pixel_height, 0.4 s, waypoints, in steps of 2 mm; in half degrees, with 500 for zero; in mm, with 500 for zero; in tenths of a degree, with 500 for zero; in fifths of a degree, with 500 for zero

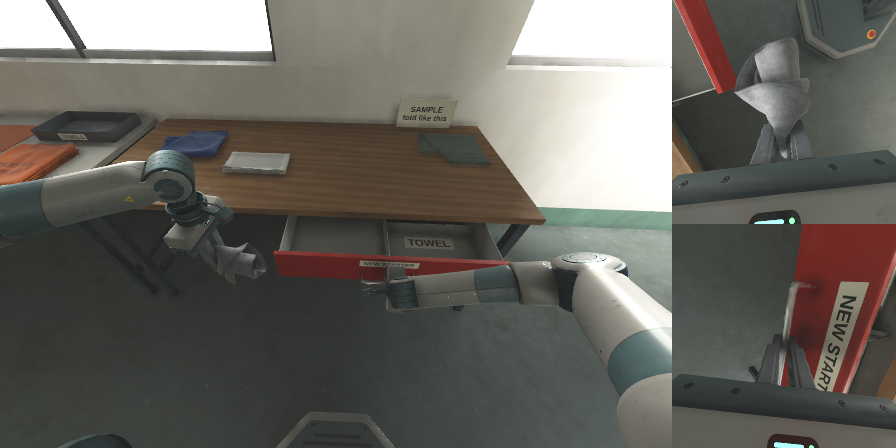R 177 768 450, 4 81 59, 5 -59 81, 12. L -281 509 352, 0 100 1, -19 1 -98, 15. Base. Head 2 46. Camera 1446, 0 72 69, 100 0 0

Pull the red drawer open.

R386285339497501501488 L220263469500500500496 B500500500 E501500
